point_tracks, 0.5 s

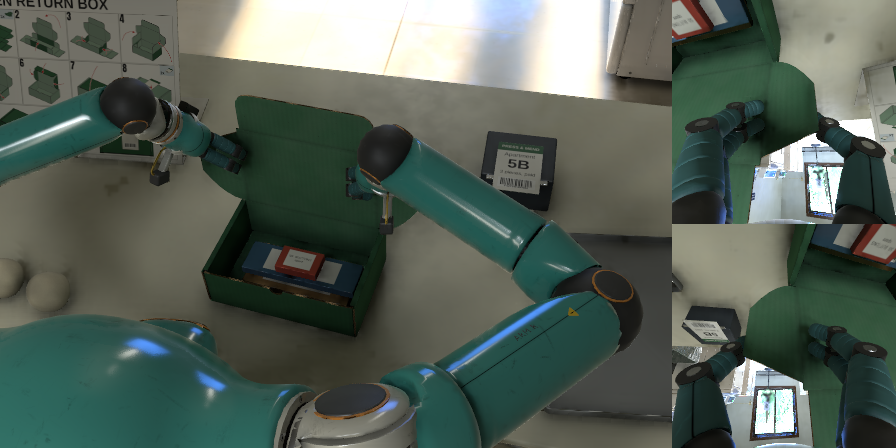R 81 -55 1209, 8 12 99, -100 1 8, 63, tips 0 -45 145, 12 35 146, -12 35 146. L -182 -111 1279, 38 18 91, -82 -38 42, 47, tips 0 34 144, 12 -29 145, -12 -30 145. Base. Camera 1061, -6 -66 -75
0: (388.1, 171.2, 1.091)
1: (417.8, 185.6, 1.206)
2: (361.8, 186.2, 1.213)
3: (0.000, -0.045, 0.145)
4: (0.012, 0.035, 0.146)
5: (-0.012, 0.035, 0.146)
10: (175.9, 129.8, 1.170)
11: (202.2, 144.4, 1.293)
12: (234.8, 159.2, 1.265)
13: (0.000, 0.034, 0.144)
14: (0.012, -0.029, 0.145)
15: (-0.012, -0.030, 0.145)
base: (0.000, 0.000, 0.000)

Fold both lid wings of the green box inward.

0: (369.3, 166.3, 1.090)
1: (401.0, 189.0, 1.201)
2: (356.6, 184.8, 1.213)
3: (0.000, -0.031, 0.144)
4: (0.012, 0.031, 0.146)
5: (-0.012, 0.032, 0.146)
10: (190.0, 131.9, 1.157)
11: (210.5, 152.2, 1.278)
12: (238.8, 160.9, 1.260)
13: (0.000, 0.023, 0.143)
14: (0.012, -0.026, 0.145)
15: (-0.012, -0.025, 0.145)
